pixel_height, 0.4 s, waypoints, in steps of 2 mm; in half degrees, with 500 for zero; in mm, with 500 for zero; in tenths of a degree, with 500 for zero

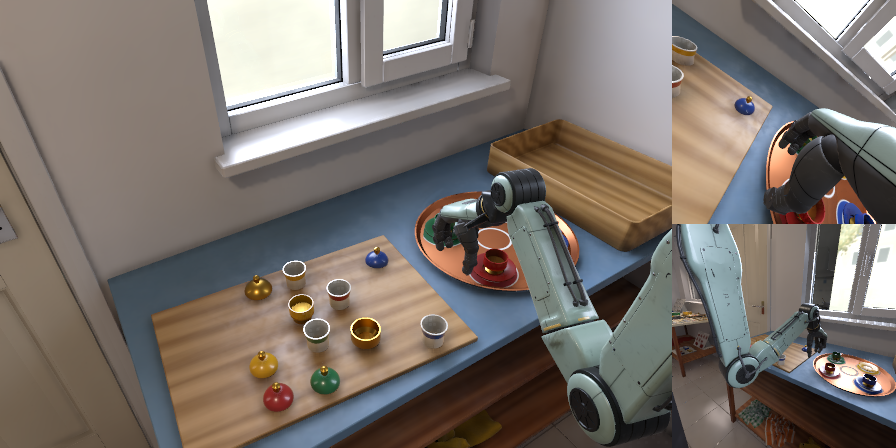R 226 697 804, 1 100 1, -35 0 94, 68, tips 19 12 149, 31 99 150, 8 100 150, -13 49 78. Base. Camera 1543, -3 60 80, 100 4 0

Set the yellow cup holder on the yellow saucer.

R388268425499459502501t500500500i500500500m500500500r500500501 B500500500
